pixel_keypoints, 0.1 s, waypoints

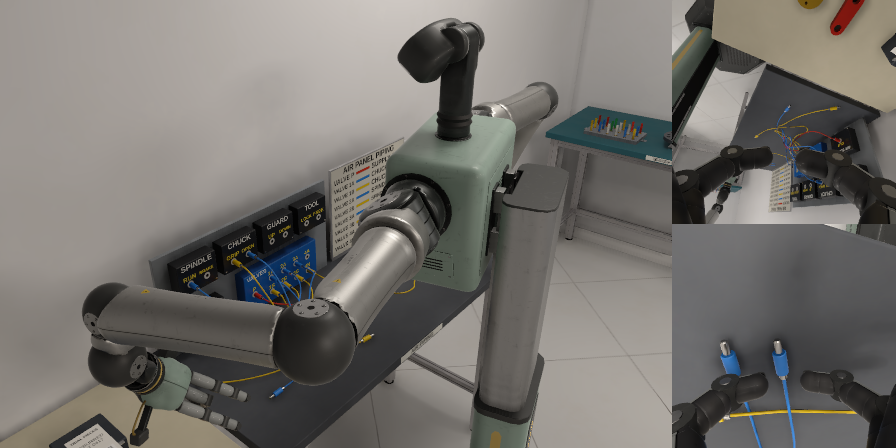R 422 109 1993, -19 85 50, -41 39 -82, 24, tips 0 -21 129, 23 101 130, 0 20 130, -23 102 129. L -251 297 1039, 21 48 85, -94 -14 31, 17, tips 0 18 129, 23 -103 129, 0 -16 131, -23 -103 129. Base. Camera 1077, -2 -88 -47

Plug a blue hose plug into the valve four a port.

R637508505627549507624560503t500500500i500501499m500500500r500500500 L320732499343756500362762500t500501501i500501500m500500500r500500500 B500500500
